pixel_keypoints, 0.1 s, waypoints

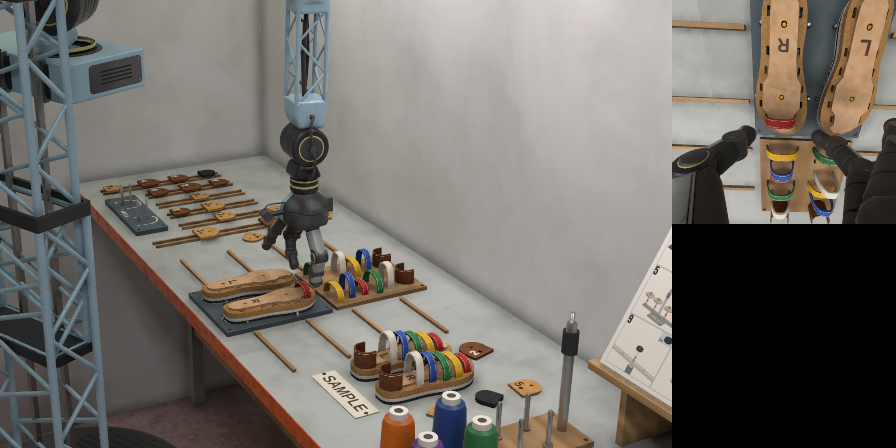R -68 93 2306, -1 93 37, -47 -33 82, 75, tips 0 -50 176, 30 124 157, 0 48 178, -30 125 156. Base. Camera 1020, 1 -93 -36

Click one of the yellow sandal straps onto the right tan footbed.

R475480510486571509465546511t500500500i500500500m500501499r500500500
